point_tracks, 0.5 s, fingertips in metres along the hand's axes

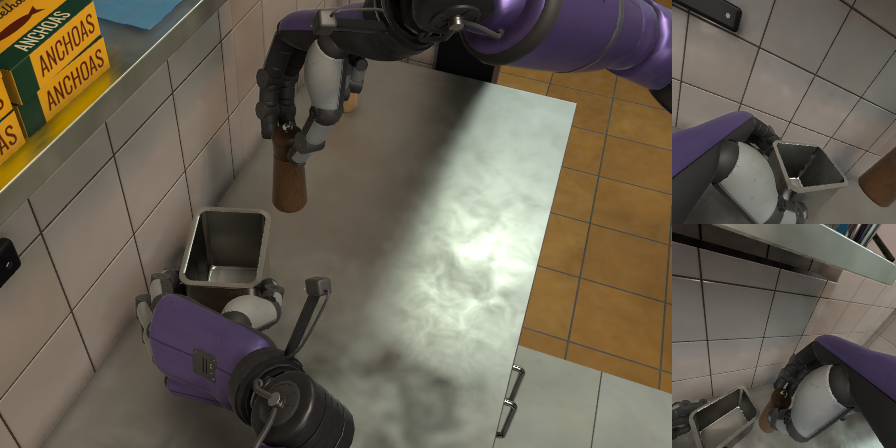R -63 -120 975, -30 75 59, -45 -65 61, 36, tips 27 52 217, 41 113 219, 11 113 219, -17 75 98, -39 74 89. L -162 90 1035, 7 -27 96, 99 9 -5, 100, tips 26 -20 217, 37 -146 220, 7 -146 219, -22 -145 213, -48 -145 191. Camera 901, 3 -70 -72
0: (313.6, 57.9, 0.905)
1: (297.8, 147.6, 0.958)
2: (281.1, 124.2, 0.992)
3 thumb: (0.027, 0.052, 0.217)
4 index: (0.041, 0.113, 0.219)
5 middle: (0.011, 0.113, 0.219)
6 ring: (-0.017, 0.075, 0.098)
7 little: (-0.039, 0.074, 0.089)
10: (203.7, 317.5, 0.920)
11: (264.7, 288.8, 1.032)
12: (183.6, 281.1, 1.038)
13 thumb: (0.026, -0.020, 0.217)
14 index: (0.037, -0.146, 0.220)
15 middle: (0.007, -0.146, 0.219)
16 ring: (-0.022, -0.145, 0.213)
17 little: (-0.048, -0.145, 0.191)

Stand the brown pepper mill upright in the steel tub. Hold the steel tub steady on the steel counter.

0: (285.5, 72.0, 0.884)
1: (268.6, 159.7, 0.942)
2: (256.7, 141.8, 0.967)
3 thumb: (0.028, 0.066, 0.214)
4 index: (0.040, 0.106, 0.218)
5 middle: (0.011, 0.107, 0.216)
6 ring: (-0.018, 0.076, 0.097)
7 little: (-0.038, 0.074, 0.089)
10: (203.5, 317.6, 0.920)
11: (259.7, 288.3, 1.032)
12: (188.4, 281.6, 1.037)
13 thumb: (0.027, -0.037, 0.216)
14 index: (0.037, -0.137, 0.219)
15 middle: (0.007, -0.141, 0.219)
16 ring: (-0.022, -0.142, 0.213)
